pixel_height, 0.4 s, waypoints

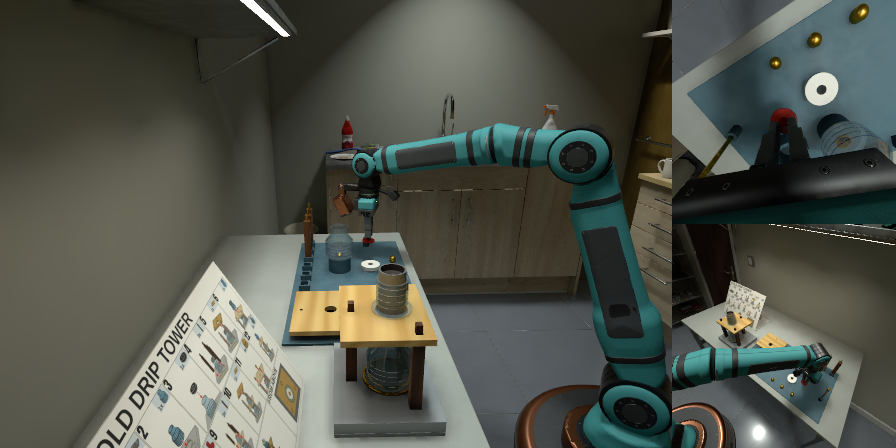R 95 462 1217, 0 100 0, -25 0 -97, 13. Camera 562, -1 33 94, 100 2 0

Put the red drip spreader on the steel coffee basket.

R371223178500500499496
